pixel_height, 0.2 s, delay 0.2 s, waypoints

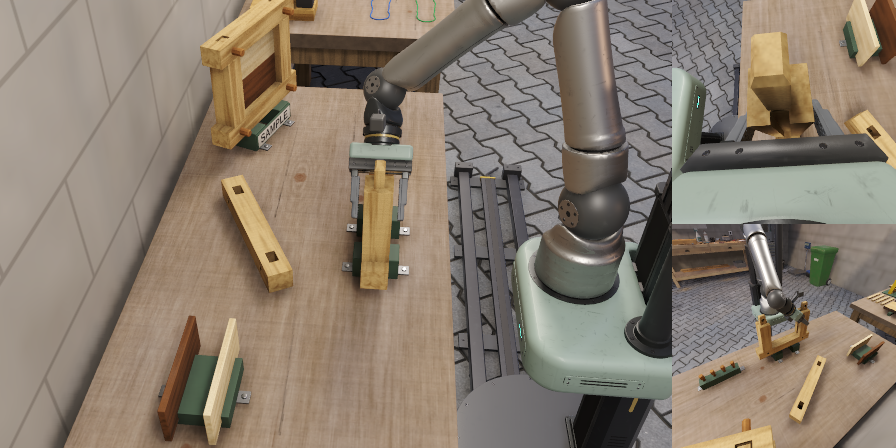R 76 815 991, -6 71 -70, -100 0 9, 70. Base. Camera 1006, 0 65 76, 100 0 0

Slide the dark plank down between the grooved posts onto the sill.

R379185248500500501500 B500499500
